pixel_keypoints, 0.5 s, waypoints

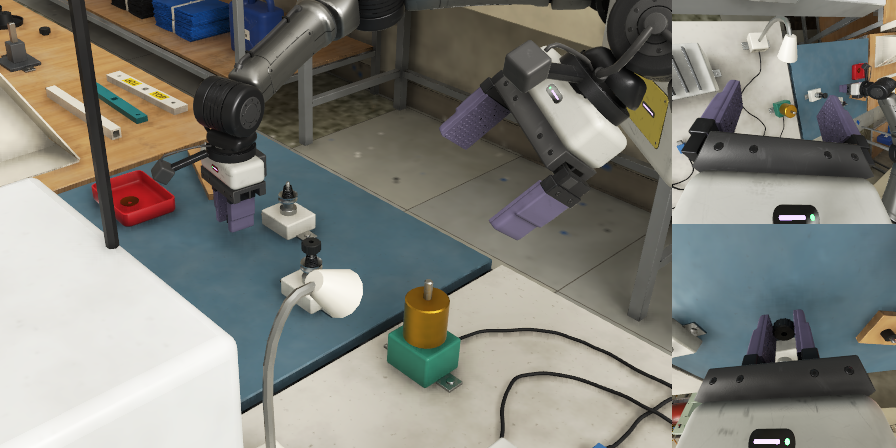R -148 -12 1262, -2 85 52, -59 -43 69, 25. L 126 -41 717, -69 60 41, -31 -76 58, 94. Base. Camera 1490, 1 -85 -52

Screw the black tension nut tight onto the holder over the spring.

R421301483432423487415410482 L766282500 B500500500
